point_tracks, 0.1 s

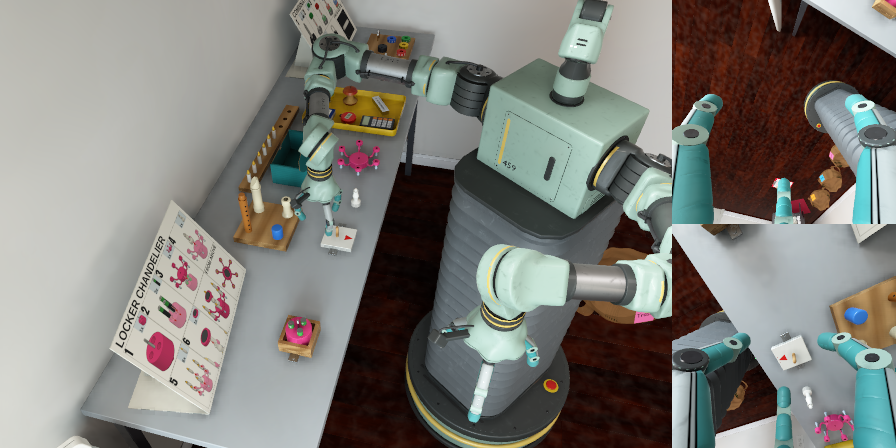R -36 -16 1478, 2 70 72, -34 -67 66, 85, tips 0 -51 146, 44 25 147, -44 25 147. L 239 232 923, 3 69 73, -64 -55 54, 142, tips 0 82 147, 71 -41 147, -71 -41 147. Base. Camera 1236, -2 -69 -72
0: (319.4, 182.0, 1.392)
1: (327.8, 230.6, 1.443)
2: (314.6, 203.6, 1.513)
3: (0.000, -0.051, 0.146)
4: (0.044, 0.025, 0.147)
5: (-0.044, 0.025, 0.147)
10: (496.5, 325.6, 0.836)
11: (445.8, 334.3, 0.966)
12: (524.3, 403.2, 0.879)
13: (0.000, 0.082, 0.147)
14: (0.071, -0.041, 0.147)
15: (-0.071, -0.041, 0.147)
base: (0.000, 0.000, 0.000)

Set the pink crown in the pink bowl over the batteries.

0: (325.0, 162.6, 1.430)
1: (333.4, 210.5, 1.482)
2: (319.5, 185.0, 1.551)
4: (0.044, 0.026, 0.147)
10: (496.4, 325.5, 0.836)
11: (445.7, 334.4, 0.967)
12: (524.3, 403.2, 0.879)
